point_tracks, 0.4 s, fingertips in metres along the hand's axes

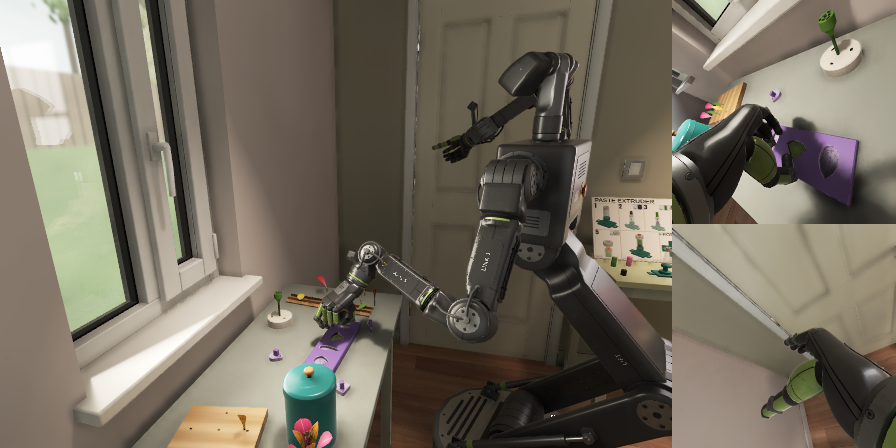R 409 -288 1428, -79 23 57, 59 3 81, 96, tips 15 -12 123, 21 106 124, 4 106 125, -13 107 122, -28 104 102. L 1 282 987, 2 97 22, 92 -10 37, 19, tips 16 -23 106, 17 -71 107, 6 -43 74, -10 -40 66, -21 -39 59. Base. Camera 577, -2 -96 -27
0: (470.4, 138.3, 1.359)
1: (434.1, 146.5, 1.381)
2: (444.9, 152.1, 1.474)
3 thumb: (0.015, -0.012, 0.123)
4 index: (0.021, 0.106, 0.124)
5 middle: (0.004, 0.106, 0.125)
6 ring: (-0.013, 0.107, 0.122)
7 little: (-0.028, 0.104, 0.102)
10: (334.2, 285.8, 0.960)
11: (341.9, 325.9, 0.994)
12: (328.4, 329.0, 0.979)
13 thumb: (0.016, -0.023, 0.106)
14 index: (0.017, -0.071, 0.107)
15 middle: (0.006, -0.043, 0.074)
16 ring: (-0.010, -0.040, 0.066)
17 little: (-0.021, -0.039, 0.059)
base: (0.000, 0.000, 0.000)

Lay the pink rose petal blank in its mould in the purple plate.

0: (470.4, 138.3, 1.359)
1: (434.2, 146.4, 1.381)
2: (444.9, 152.0, 1.474)
10: (334.5, 262.5, 0.979)
11: (342.2, 303.4, 1.009)
12: (328.1, 304.3, 1.005)
16 ring: (-0.010, -0.040, 0.065)
